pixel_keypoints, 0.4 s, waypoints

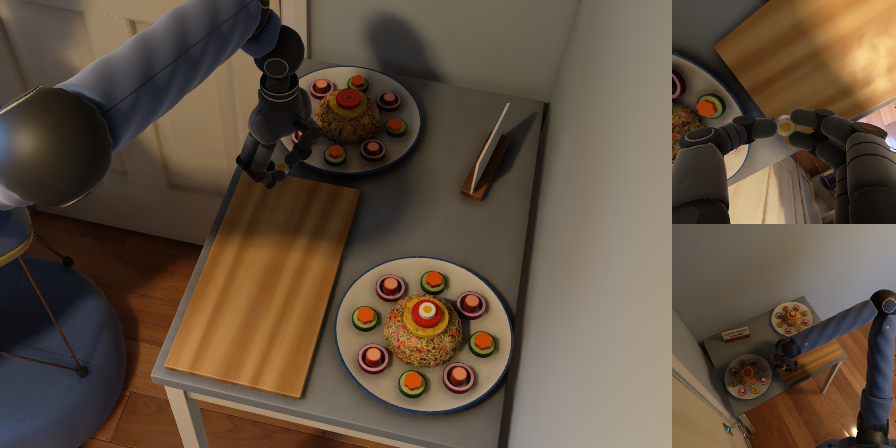R -92 -94 1458, -3 61 80, -76 50 -41, 14, tips 0 -20 158, 15 17 160, -15 16 160. Base. Camera 1181, 2 -60 -80

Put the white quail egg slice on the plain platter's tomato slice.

R499240536503311533491322535t500501499i500499500m500499499 B500500500
